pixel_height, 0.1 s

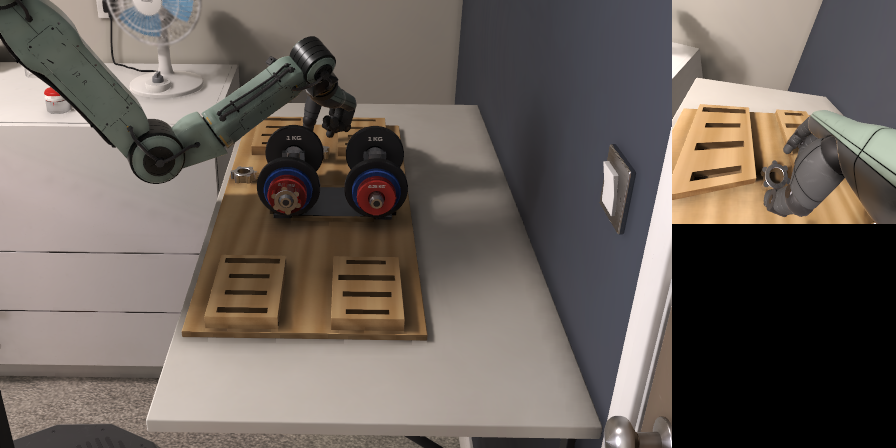R -33 680 1637, -21 97 16, 59 0 81, 43, tips 20 14 148, 19 99 150, 7 52 89, -13 48 79. Base. Camera 738, 0 48 88, 100 -1 0

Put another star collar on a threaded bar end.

R318139051500500500494t500505500i500495500m500500500r500500499 B500500500
